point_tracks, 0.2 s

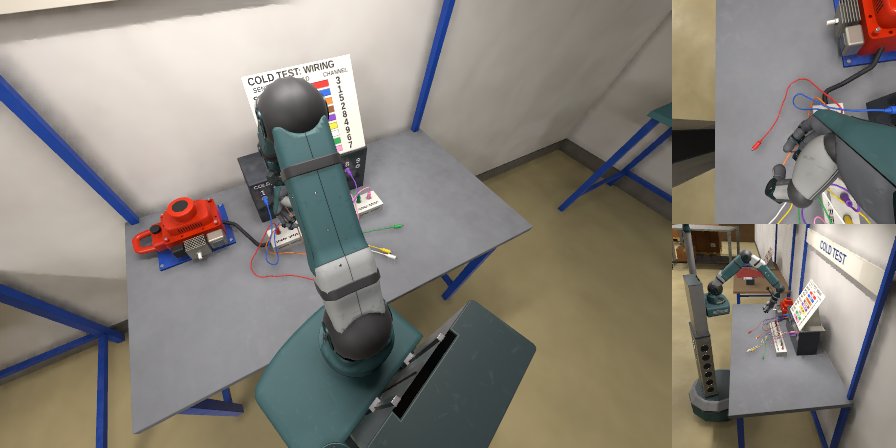R -102 2 804, 70 70 15, -62 49 61, 12, tips 17 27 107, 17 66 108, 6 44 74. Base. Head -46 54. Camera 849, 0 -59 -81
0: (272.0, 195.1, 0.786)
1: (304.1, 221.0, 0.794)
2: (298.2, 226.3, 0.814)
3: (0.017, 0.027, 0.107)
4: (0.017, 0.066, 0.108)
5: (0.006, 0.044, 0.074)
base: (0.000, 0.000, 0.000)
head: (-0.795, 0.936)

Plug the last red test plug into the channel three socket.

0: (271.3, 204.7, 0.777)
1: (306.7, 226.5, 0.797)
2: (300.1, 233.4, 0.811)
head: (-0.794, 0.936)
